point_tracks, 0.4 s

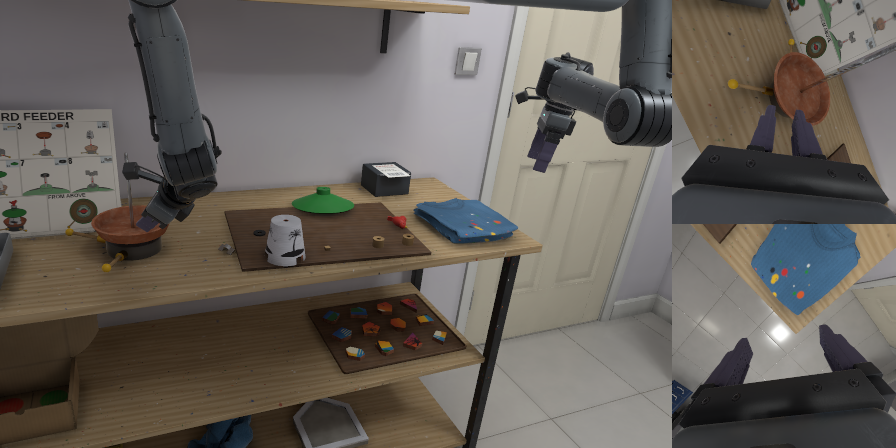R 489 -156 1286, -22 87 44, 20 -40 89, 94. L -380 -11 1077, -62 36 69, 26 -74 62, 26. Base. Camera 576, 7 -91 -40
0: (556.2, 111.4, 1.233)
1: (539.8, 166.2, 1.235)
2: (533.3, 152.3, 1.337)
10: (172.3, 193.8, 0.993)
11: (153.4, 209.3, 1.091)
12: (142.6, 225.8, 1.062)
base: (0.000, 0.000, 0.000)

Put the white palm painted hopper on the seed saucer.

0: (556.2, 111.3, 1.233)
1: (539.8, 166.1, 1.235)
2: (533.3, 152.2, 1.337)
10: (223.2, 181.9, 0.985)
11: (218.3, 192.9, 1.111)
12: (183.1, 222.7, 1.042)
